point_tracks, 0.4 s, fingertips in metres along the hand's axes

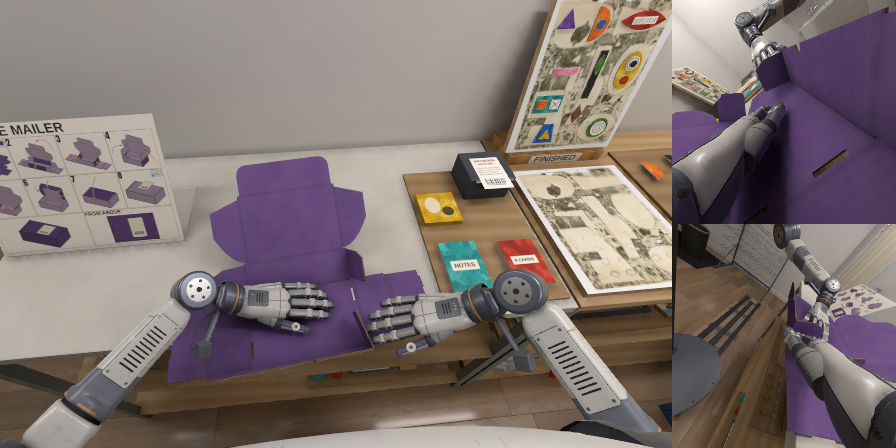R 163 233 634, -16 64 76, -99 -10 -12, 28, tips 55 104 74, 27 142 100, 5 151 104, -18 145 98, -40 123 85. L -106 221 708, 28 56 78, -95 25 16, 30, tips 56 -104 74, 27 -144 96, 4 -155 100, -17 -143 96, -40 -123 85. Base. Head -6 52. Camera 1502, 0 -62 -79
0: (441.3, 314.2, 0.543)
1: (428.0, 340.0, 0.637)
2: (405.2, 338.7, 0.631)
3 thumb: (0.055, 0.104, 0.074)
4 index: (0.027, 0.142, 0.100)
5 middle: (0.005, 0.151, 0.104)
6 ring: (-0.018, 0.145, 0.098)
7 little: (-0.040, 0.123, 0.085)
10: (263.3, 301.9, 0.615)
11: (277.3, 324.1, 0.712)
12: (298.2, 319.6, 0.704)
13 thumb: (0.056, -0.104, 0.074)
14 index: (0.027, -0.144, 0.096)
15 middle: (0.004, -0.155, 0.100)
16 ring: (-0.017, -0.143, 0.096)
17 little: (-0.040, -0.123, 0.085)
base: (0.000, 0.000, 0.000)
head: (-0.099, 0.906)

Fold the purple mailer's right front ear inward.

0: (413.1, 292.6, 0.564)
1: (410.5, 324.4, 0.651)
2: (388.6, 330.3, 0.638)
3 thumb: (0.056, 0.104, 0.074)
4 index: (0.027, 0.143, 0.097)
5 middle: (0.004, 0.154, 0.101)
6 ring: (-0.018, 0.145, 0.097)
7 little: (-0.040, 0.123, 0.084)
10: (265.2, 303.9, 0.623)
11: (278.6, 326.0, 0.718)
12: (293.5, 323.2, 0.714)
14 index: (0.027, -0.140, 0.101)
15 middle: (0.005, -0.135, 0.118)
16 ring: (-0.017, -0.141, 0.099)
